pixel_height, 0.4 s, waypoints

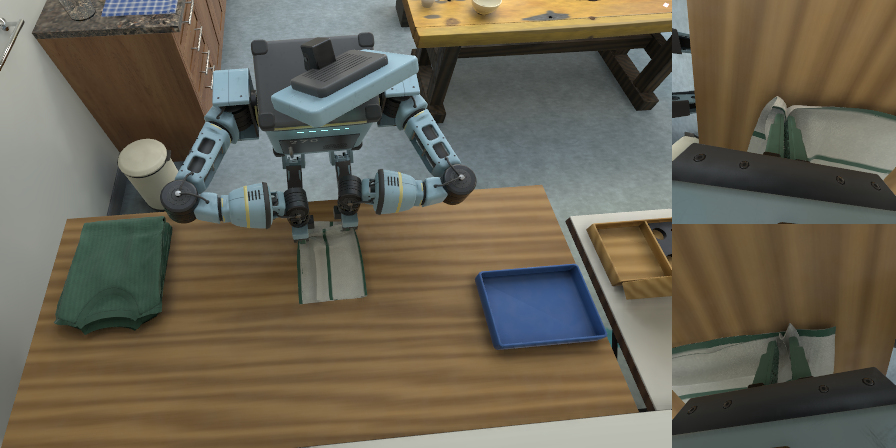R -104 1151 596, 2 100 -1, -12 1 99, 16. L 43 1137 633, -2 100 0, 11 0 -99, 3. Base. Camera 1172, 1 87 49, 100 -1 0

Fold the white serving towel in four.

R301232020499500500538 L346225035500500500502 B500500500
